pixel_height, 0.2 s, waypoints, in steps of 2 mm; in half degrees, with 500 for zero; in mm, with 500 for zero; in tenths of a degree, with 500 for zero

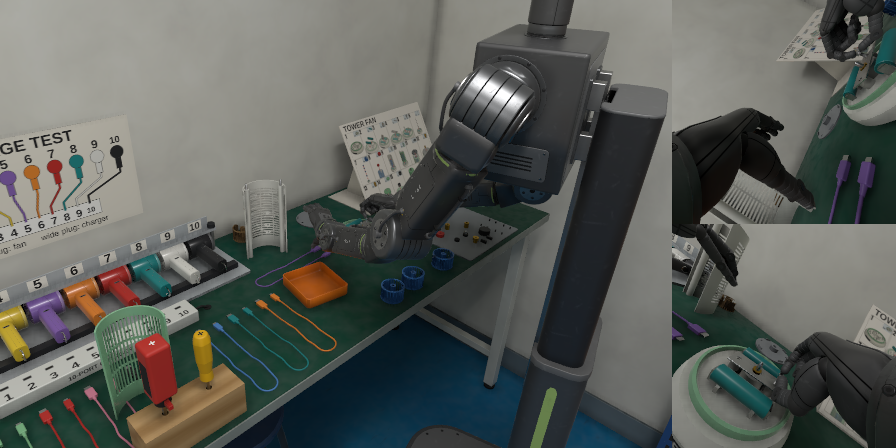R 107 727 1368, -46 88 12, -72 -44 54, 0, tips 15 31 90, 15 48 92, 5 37 59, -8 34 53, -18 33 48. L -44 696 1252, -42 71 56, 0 62 -79, 81, tips 13 10 103, 18 -89 104, 3 -90 105, -11 -90 102, -24 -88 86. Base. Camera 1582, 1 48 88, 100 -2 0

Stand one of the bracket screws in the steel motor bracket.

R366219427502500503500t500500500i500498499m500500500r500500501l500500500 L313227443500500500500t500500500 B500500500
